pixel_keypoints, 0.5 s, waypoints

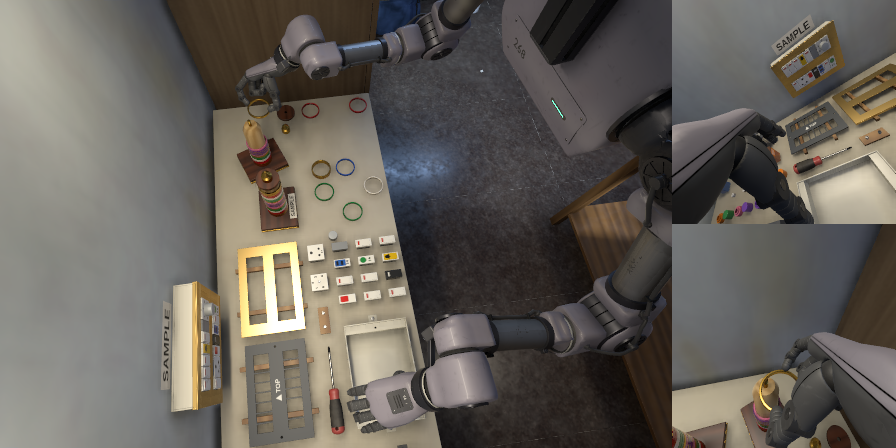R -200 -304 998, -16 75 64, -91 -37 20, 32, tips 14 15 113, 24 78 113, 5 44 65, -12 42 58, -28 39 53. L 88 317 740, 0 36 93, 95 -28 11, 96, tips 15 12 123, 26 -105 124, 5 -106 125, -16 -106 122, -40 -102 103. Base. Camera 1062, 0 -36 -93

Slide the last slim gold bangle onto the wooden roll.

R409265495417338496404333492t502514497i499485496m500500499r500501498l500501499 L552747500572728500516758500 B500500500
